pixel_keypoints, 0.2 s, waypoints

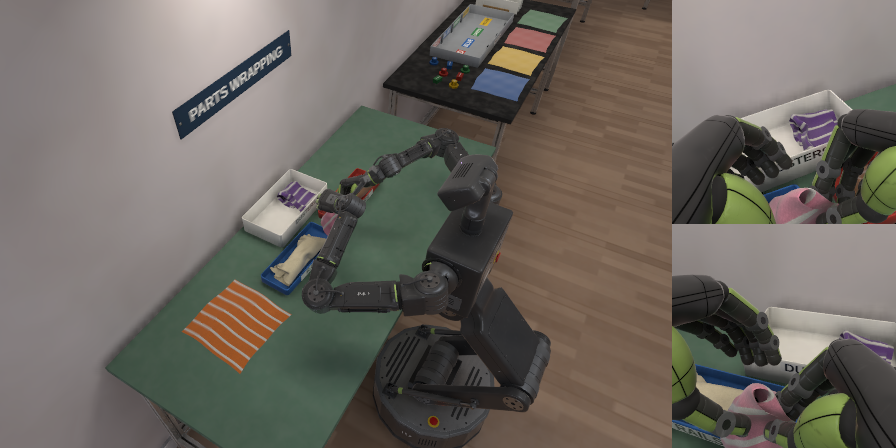R 22 -65 1725, -36 90 24, -84 -42 33, 0, tips 15 37 125, 21 52 126, 4 53 127, -13 47 122, -28 49 109. L -2 -68 1695, 13 25 96, 84 49 -25, 51, tips 15 -14 124, 21 -79 126, 4 -80 126, -12 -80 122, -27 -82 109. Base. Camera 1407, -1 -69 -73

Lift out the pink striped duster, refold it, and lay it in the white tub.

R517425500507472501504471499t502522491i498486495m500493496r500500500l500501500 L494454499508478499489461500t500500500i500500500m500500499r500500500l500500500 B500500500
